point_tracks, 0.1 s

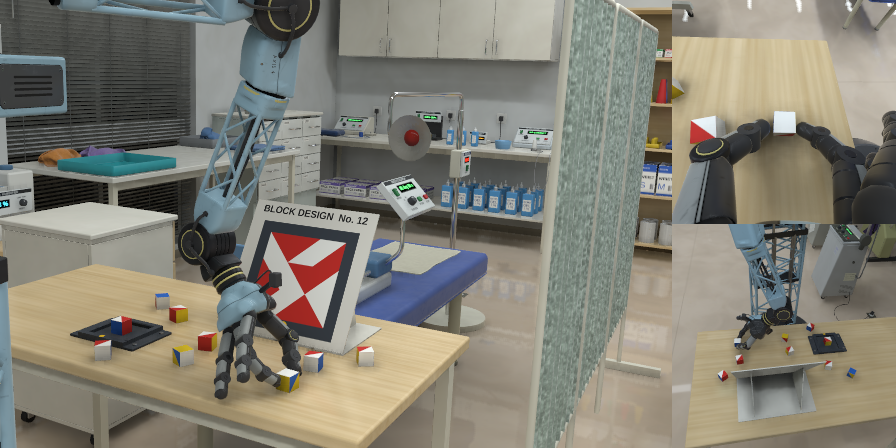R -98 261 1351, 52 82 -24, -55 11 -83, 34, tips 0 -31 176, 30 123 157, 0 26 178, -30 125 157. Camera 559, 3 -98 -20
0: (247.3, 312.3, 1.379)
1: (289.3, 365.4, 1.373)
2: (270.8, 373.5, 1.328)
3: (0.000, -0.031, 0.176)
4: (0.030, 0.123, 0.157)
5: (0.000, 0.026, 0.178)
6: (-0.030, 0.125, 0.157)

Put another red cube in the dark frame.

0: (246.8, 312.7, 1.379)
1: (287.2, 366.5, 1.369)
2: (272.1, 373.2, 1.332)
3: (0.000, -0.026, 0.176)
4: (0.030, 0.124, 0.157)
5: (0.000, 0.021, 0.178)
